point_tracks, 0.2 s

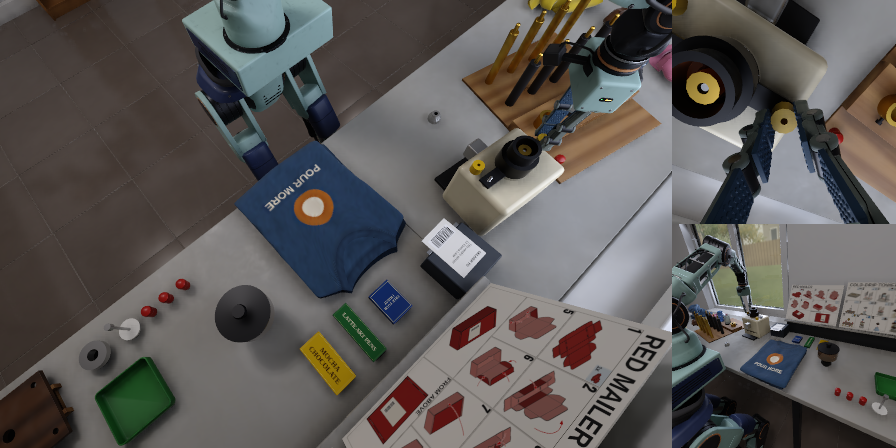R 422 -177 654, 4 36 93, 15 -92 35, 22. Base. Camera 759, -4 -36 -93
0: (586.8, 89.9, 0.542)
1: (546.8, 143.1, 0.646)
2: (545.2, 125.6, 0.661)
base: (0.000, 0.000, 0.000)

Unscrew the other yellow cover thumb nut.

0: (587.2, 89.9, 0.541)
1: (551.0, 140.7, 0.647)
2: (542.3, 128.9, 0.658)
